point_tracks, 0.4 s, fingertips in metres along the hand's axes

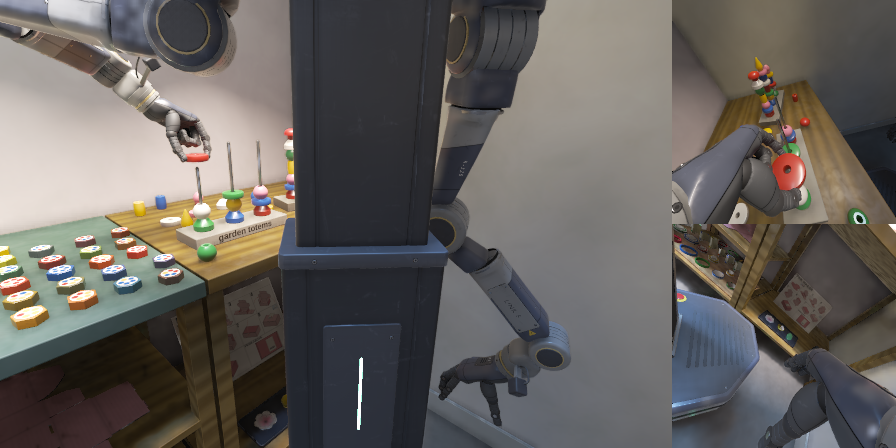R 293 401 770, -1 95 33, -80 -20 56, 96, tips 15 -12 123, 21 106 124, 4 106 125, -13 107 122, -28 104 102. L -330 -163 822, 31 94 12, -52 27 -81, 32, tips 15 -15 124, 15 -79 125, 6 -45 63, -10 -43 56, -22 -42 51. Base. Camera 1172, 1 -95 -32
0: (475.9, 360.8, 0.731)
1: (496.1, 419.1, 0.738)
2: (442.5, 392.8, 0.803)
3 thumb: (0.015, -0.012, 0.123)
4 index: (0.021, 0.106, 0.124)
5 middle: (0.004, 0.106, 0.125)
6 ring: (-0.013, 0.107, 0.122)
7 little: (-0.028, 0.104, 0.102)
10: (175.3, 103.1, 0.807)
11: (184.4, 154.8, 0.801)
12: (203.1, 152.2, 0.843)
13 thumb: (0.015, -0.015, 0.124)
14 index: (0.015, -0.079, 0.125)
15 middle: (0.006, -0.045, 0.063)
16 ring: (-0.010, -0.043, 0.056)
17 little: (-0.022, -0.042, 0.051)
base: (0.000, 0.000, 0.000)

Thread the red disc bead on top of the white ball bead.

0: (475.8, 360.8, 0.731)
1: (496.1, 419.2, 0.737)
2: (442.4, 392.9, 0.803)
10: (175.6, 108.1, 0.813)
11: (187.7, 159.0, 0.813)
12: (200.7, 157.1, 0.842)
13 thumb: (0.016, -0.032, 0.121)
14 index: (0.017, -0.060, 0.122)
15 middle: (0.007, -0.045, 0.063)
17 little: (-0.022, -0.042, 0.050)
